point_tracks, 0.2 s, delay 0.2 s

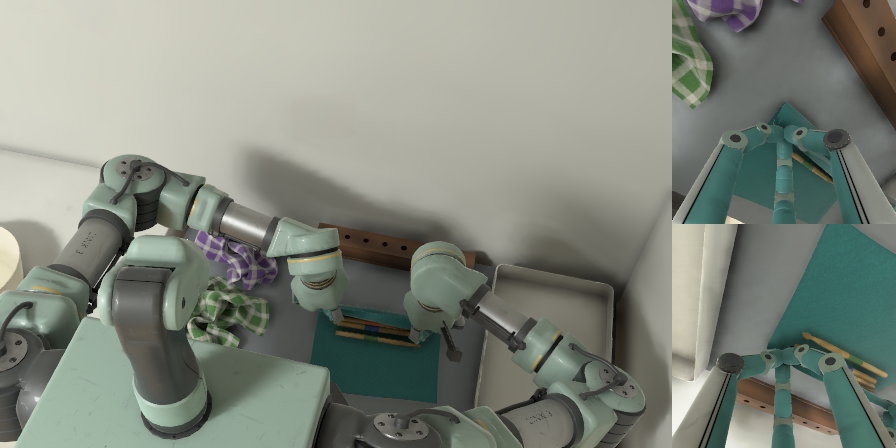R 162 173 1378, 6 42 90, -97 -17 14, 0, tips 0 -8 142, 7 1 142, -8 3 143. L -19 141 1398, 6 43 90, 47 -81 35, 0, tips 0 8 143, 6 -4 142, -7 -3 143. Camera 1205, 0 -65 -76
0: (433.2, 300.5, 1.270)
1: (435.2, 325.2, 1.377)
2: (423.7, 323.0, 1.379)
3: (0.000, -0.008, 0.142)
4: (0.007, 0.001, 0.142)
5: (-0.008, 0.003, 0.143)
10: (318.5, 278.9, 1.290)
11: (326.5, 299.0, 1.402)
12: (321.1, 308.8, 1.395)
13: (0.000, 0.008, 0.143)
14: (0.006, -0.004, 0.142)
15: (-0.007, -0.003, 0.143)

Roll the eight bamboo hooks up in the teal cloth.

0: (432.7, 306.9, 1.269)
1: (438.8, 334.5, 1.373)
2: (418.2, 330.5, 1.378)
3: (0.000, 0.008, 0.132)
4: (-0.017, -0.010, 0.123)
5: (0.017, -0.010, 0.124)
10: (316.2, 287.5, 1.288)
11: (326.3, 304.2, 1.402)
12: (316.8, 321.1, 1.389)
13: (0.000, -0.008, 0.132)
14: (-0.016, 0.009, 0.125)
15: (0.017, 0.010, 0.124)
